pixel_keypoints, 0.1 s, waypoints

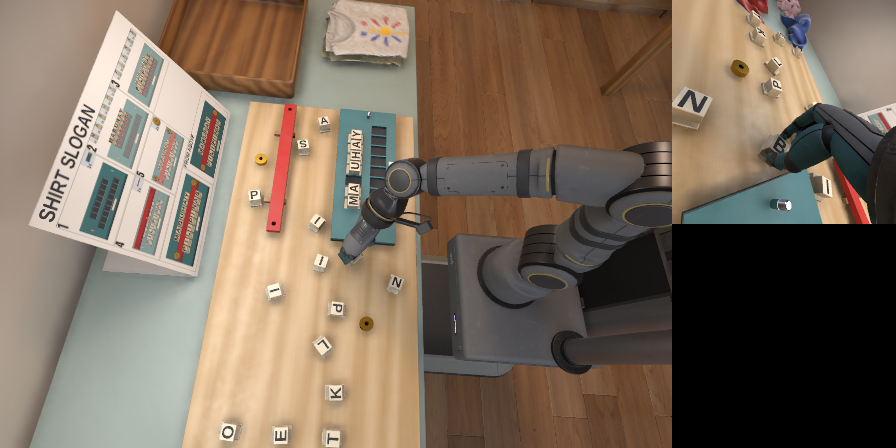R 37 64 733, -7 37 93, -76 59 -29, 11, tips 13 22 105, 13 55 105, 6 37 60. Base. Camera 739, 7 -37 -93

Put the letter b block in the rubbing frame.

R526507466522534470514543474t500509498i501492498m500500497 B500501500
